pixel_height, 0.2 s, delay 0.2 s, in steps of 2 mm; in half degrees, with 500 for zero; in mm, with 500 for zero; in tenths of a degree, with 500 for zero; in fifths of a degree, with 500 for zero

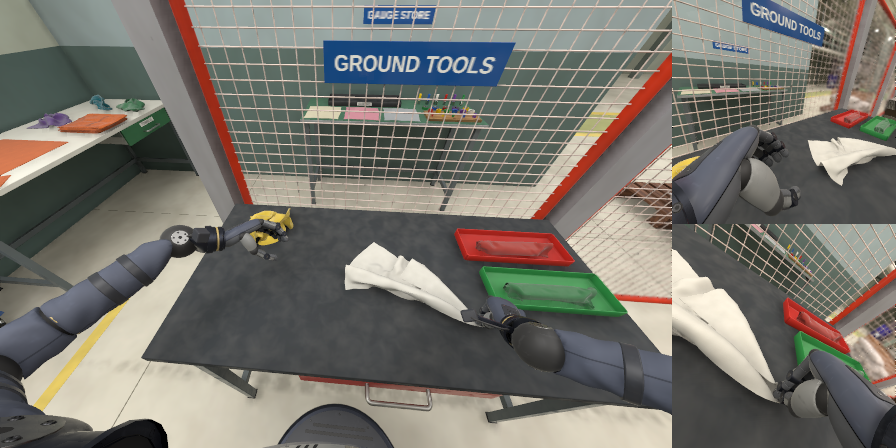R 383 600 234, 4 100 6, 44 -7 90, 0, tips 12 48 123, 21 46 124, 2 50 127, -12 47 122, -28 49 109. L -158 477 387, 72 68 -12, -39 25 -88, 44, tips 15 -17 124, 21 -77 126, 4 -77 125, -13 -77 121, -28 -79 109. Base. Head 5 45. Camera 1477, 0 71 71, 100 0 0

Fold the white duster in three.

R480322437500500500500t507527485i498484492m503488493r500500500l500500500 L277246500500500500501t500500500i500500500r500500500l500500500 B500500500
